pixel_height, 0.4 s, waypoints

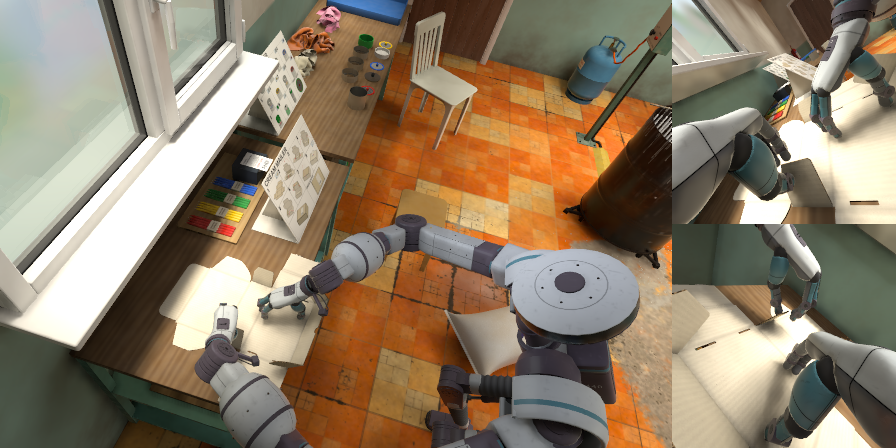R -4 1306 669, -1 100 1, -100 -1 0, 93, tips 21 1 153, 29 115 154, 6 115 154. L -168 1259 596, -10 94 31, 8 32 -94, 20, tips 21 -37 153, 30 -77 155, 6 -77 155. Base. Camera 1328, 10 77 63, 99 -13 0

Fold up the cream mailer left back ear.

R282316006499499497507t501498501i500500500m501510501 L226328059471524500493t500501500i500509500m500510500 B500500500
